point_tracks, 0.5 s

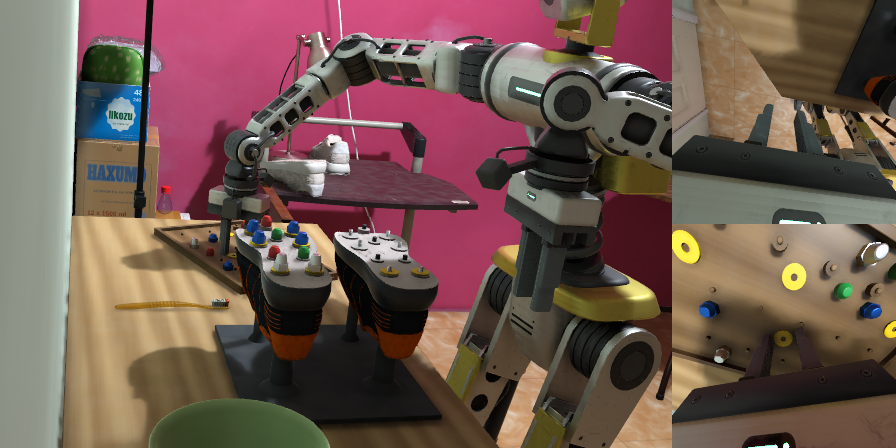R -200 53 1674, -12 95 29, 95 20 -26, 32. L 211 74 908, -12 95 29, -26 -31 92, 30. Base. Camera 1350, 12 -95 -28
0: (239.2, 191.4, 1.640)
1: (221.9, 247.1, 1.681)
2: (246.1, 252.6, 1.667)
10: (553.9, 183.7, 0.874)
11: (521.2, 282.9, 0.931)
12: (543.3, 300.9, 0.885)
base: (0.000, 0.000, 0.000)

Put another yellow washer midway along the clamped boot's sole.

0: (238.7, 191.4, 1.639)
1: (222.8, 247.4, 1.680)
2: (244.2, 252.2, 1.668)
